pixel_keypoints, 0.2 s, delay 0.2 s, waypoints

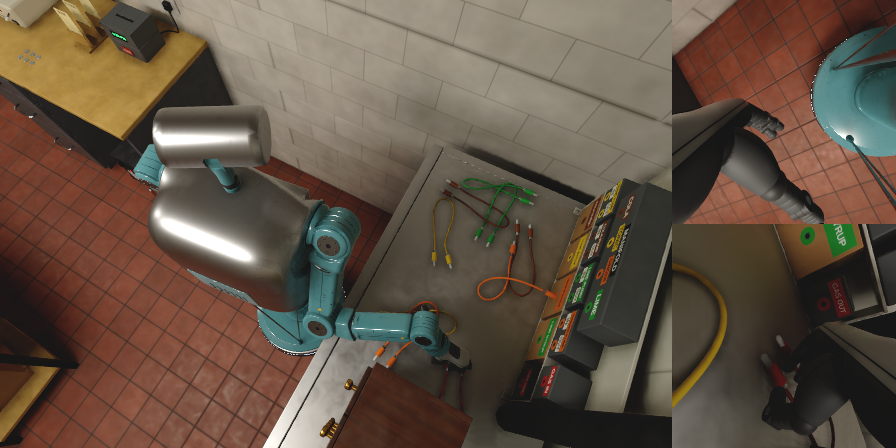R 314 403 1132, -5 67 74, 96 24 -14, 12, tips 17 28 106, 18 66 107, 6 43 75. L -373 101 1739, -22 91 34, -14 32 -94, 96, tips 15 12 123, 21 -106 124, 4 -106 125. Base. Camera 2282, -5 -39 -92

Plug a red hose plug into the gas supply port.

R617683513599708512613714511t500499500i499499499m500500501 L418495500m500500500 B500500500
